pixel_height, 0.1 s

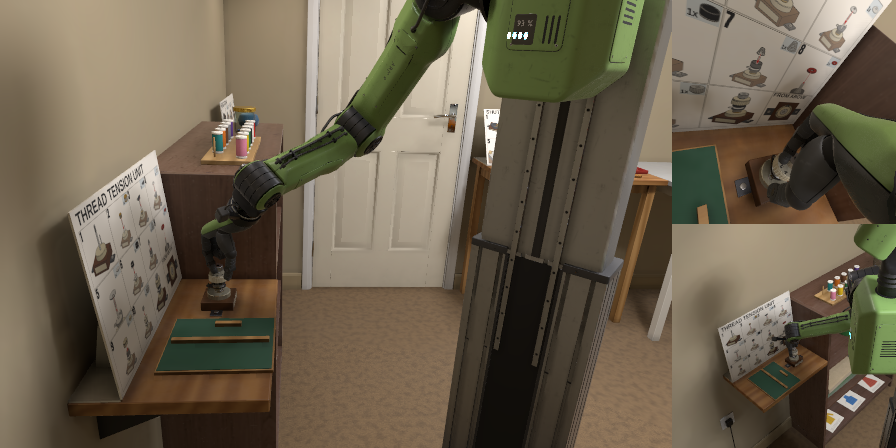R -215 425 890, 1 100 0, -77 1 64, 15, tips 15 24 124, 16 65 125, 6 43 74, -10 40 66. Base. Camera 516, 1 34 94, 100 -4 0

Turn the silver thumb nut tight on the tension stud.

R218267090501501502502t500500500i499506500m500500500r500500500 B500500500
